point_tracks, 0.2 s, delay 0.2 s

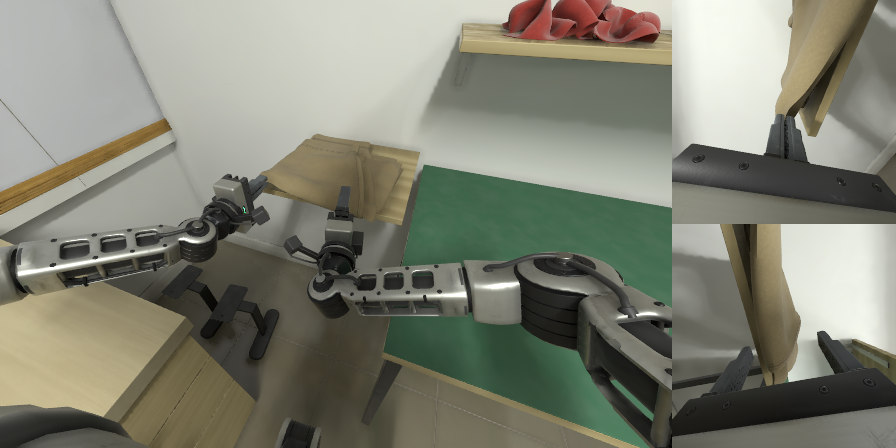R 20 -32 548, 14 -69 71, 0 -72 -69, 88. L -174 -98 581, 31 -61 73, -2 77 64, 2. Base. Head 14 44. Camera 1214, 0 -72 -69
0: (336.9, 250.4, 0.462)
1: (343.5, 226.2, 0.585)
2: (344.6, 188.6, 0.510)
10: (228.7, 210.2, 0.493)
11: (261.5, 185.2, 0.589)
12: (259.8, 176.8, 0.574)
base: (0.000, 0.000, 0.000)
head: (0.244, 0.767)

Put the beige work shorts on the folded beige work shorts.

0: (338.0, 246.1, 0.470)
1: (344.3, 223.0, 0.593)
2: (345.4, 185.5, 0.518)
10: (228.6, 210.2, 0.493)
11: (261.3, 184.9, 0.588)
12: (259.8, 177.0, 0.574)
head: (0.242, 0.767)
